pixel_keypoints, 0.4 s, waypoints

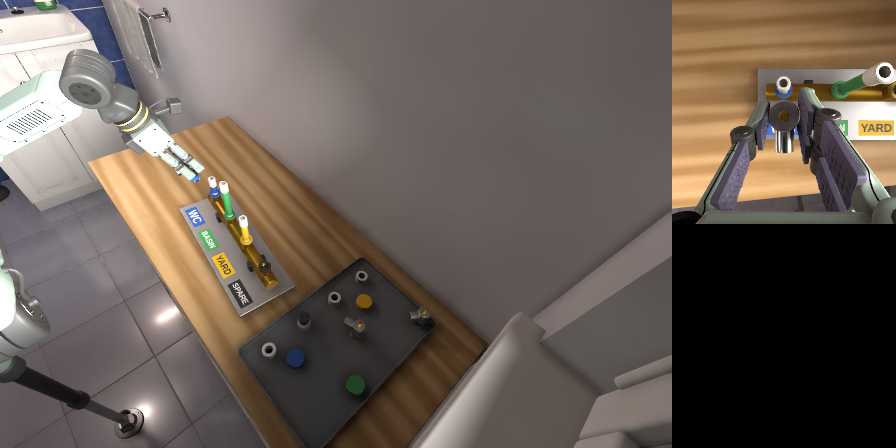R -338 -136 746, 27 41 87, 59 65 -48, 26. Base. Camera 688, 10 -65 -75

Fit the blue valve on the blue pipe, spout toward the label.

R332354530367401517371409534 B500500500
